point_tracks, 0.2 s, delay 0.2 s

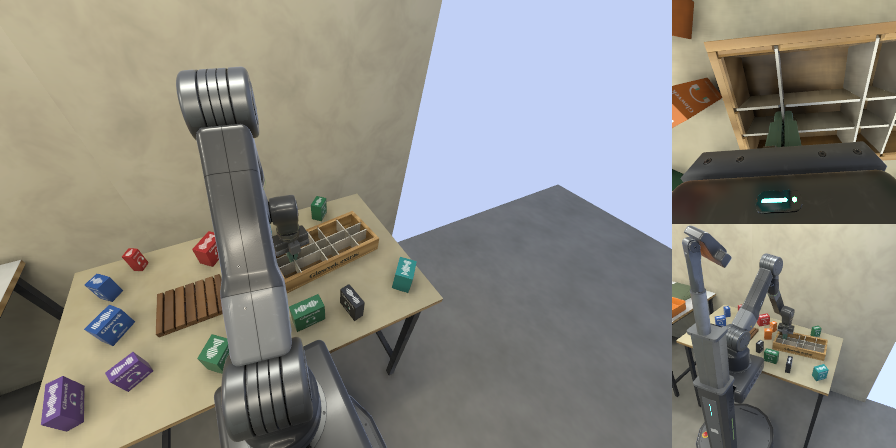R -144 120 905, -1 72 70, 86 -35 37, 2. Base. Camera 769, 0 -72 -70
0: (288.1, 234.2, 0.821)
1: (289.2, 260.0, 0.901)
2: (295.1, 257.4, 0.909)
base: (0.000, 0.000, 0.000)

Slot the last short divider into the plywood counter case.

0: (288.2, 234.6, 0.823)
1: (287.4, 261.2, 0.899)
2: (297.1, 256.9, 0.913)
